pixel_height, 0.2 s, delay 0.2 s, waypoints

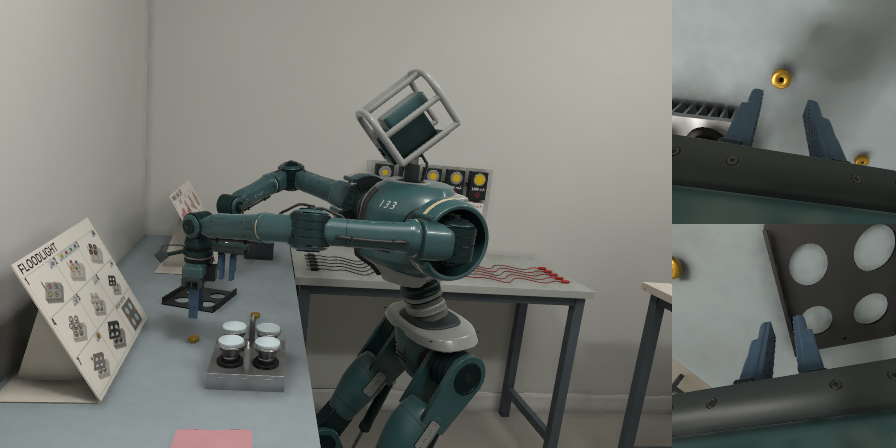R -277 489 1517, 0 100 -1, -98 1 21, 20. L -295 489 1234, 0 100 1, -1 -1 100, 42. Base. Camera 574, 2 20 98, 100 -9 0

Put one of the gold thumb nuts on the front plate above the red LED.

R225295021500498501500 L195308085500501500500 B500500500
